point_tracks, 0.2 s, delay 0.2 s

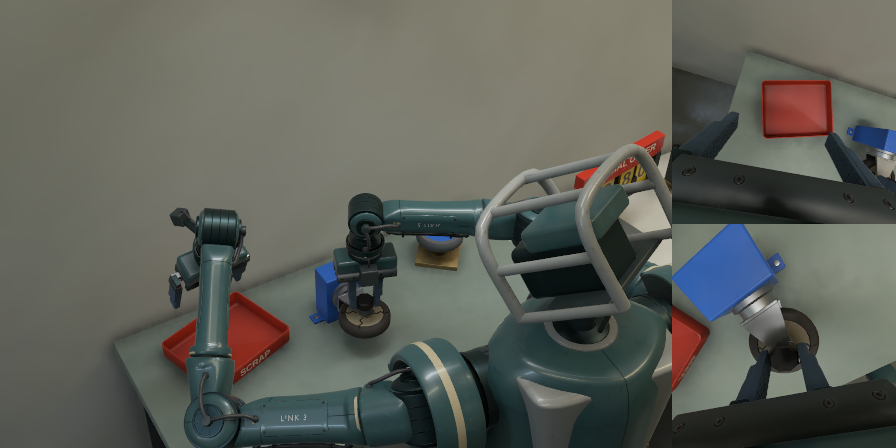R 54 144 1872, 1 77 64, 99 -11 12, 34. L -227 110 1733, -20 49 85, 83 -37 41, 110. Base. Camera 1428, -1 -77 -64
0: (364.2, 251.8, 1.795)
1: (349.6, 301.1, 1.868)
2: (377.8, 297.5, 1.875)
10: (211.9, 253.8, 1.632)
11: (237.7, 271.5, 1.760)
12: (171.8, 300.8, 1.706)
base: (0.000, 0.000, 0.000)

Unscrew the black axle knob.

0: (364.5, 252.4, 1.795)
1: (358.2, 306.9, 1.858)
2: (369.9, 293.0, 1.886)
10: (212.0, 253.7, 1.632)
11: (237.8, 271.4, 1.760)
12: (171.9, 300.7, 1.706)
